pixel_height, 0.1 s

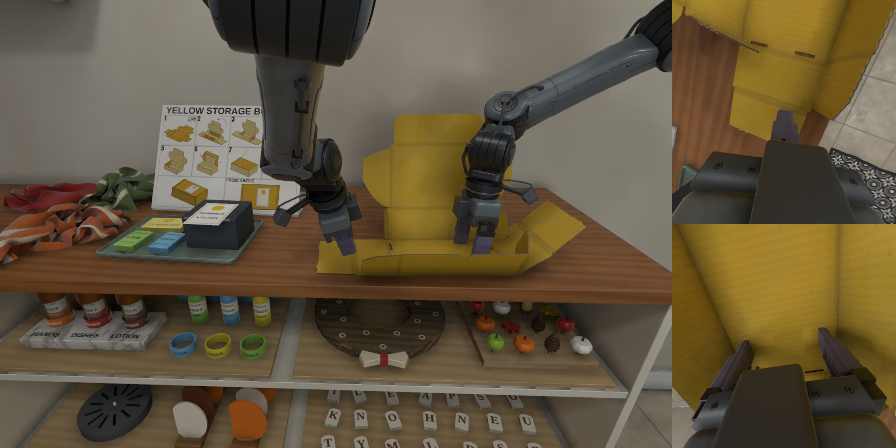R 276 368 674, -6 100 0, 0 0 100, 94. L 20 335 627, 26 91 33, 9 32 -94, 0. Base. Camera 383, 0 41 91, 100 1 0

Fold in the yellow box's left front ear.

R467253005500500501501 L345261045499501503501 B500500500
